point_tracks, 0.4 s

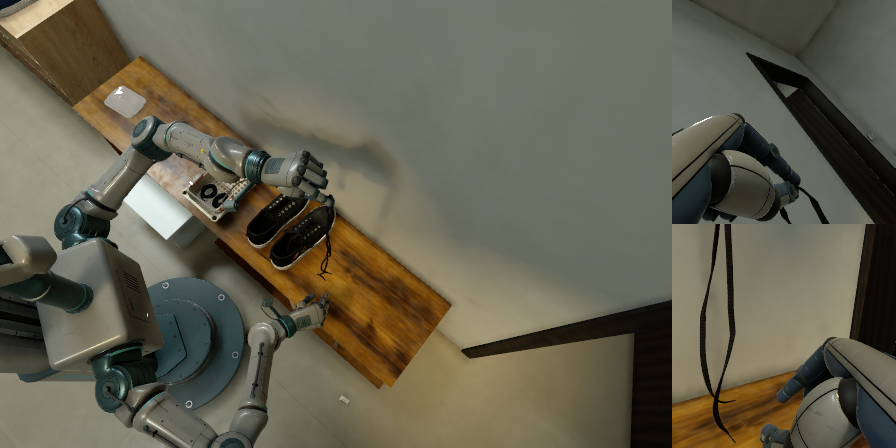R -53 223 1301, 23 -36 91, 96 -8 -27, 9, tips 15 27 122, 15 67 123, 6 36 87, -8 32 78, -18 32 70. L -15 -46 798, 84 45 30, -41 18 89, 0, tips 14 -46 123, 23 -52 120, 6 -35 73, -8 -29 64, -17 -31 56. Camera 1849, 4 -35 -94
0: (306.5, 317.5, 1.192)
1: (313.4, 295.8, 1.305)
2: (322.4, 295.5, 1.297)
3: (0.015, 0.027, 0.122)
4: (0.015, 0.067, 0.123)
5: (0.006, 0.036, 0.087)
6: (-0.008, 0.032, 0.078)
7: (-0.018, 0.032, 0.070)
10: (270.9, 167.3, 0.762)
11: (325.2, 199.7, 0.807)
12: (329.4, 197.3, 0.789)
13: (0.014, -0.046, 0.123)
14: (0.023, -0.052, 0.120)
15: (0.006, -0.035, 0.073)
16: (-0.008, -0.029, 0.064)
17: (-0.017, -0.031, 0.056)

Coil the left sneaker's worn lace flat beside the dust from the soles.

0: (315.3, 327.8, 1.195)
1: (321.4, 302.5, 1.304)
2: (330.6, 304.5, 1.298)
6: (-0.009, 0.031, 0.078)
10: (283.1, 191.4, 0.821)
11: (333.2, 220.5, 0.865)
12: (337.2, 218.7, 0.847)
13: (0.018, -0.066, 0.113)
14: (0.020, -0.038, 0.114)
15: (0.007, -0.035, 0.072)
17: (-0.017, -0.032, 0.057)
